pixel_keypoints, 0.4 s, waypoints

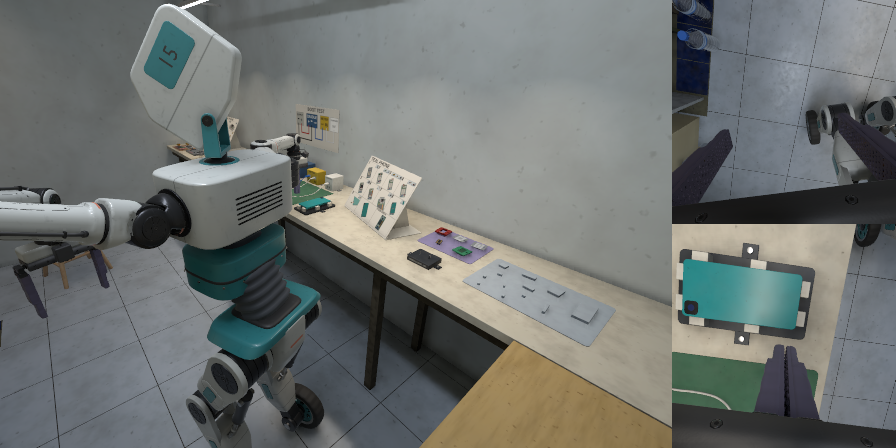R -202 -171 1672, 4 93 36, -76 26 -60, 2. L -666 186 825, -2 91 42, 51 -35 79, 128. Base. Camera 1446, 2 -91 -42

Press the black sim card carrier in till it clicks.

R452402491464435495449440468 L225546500 B500500500
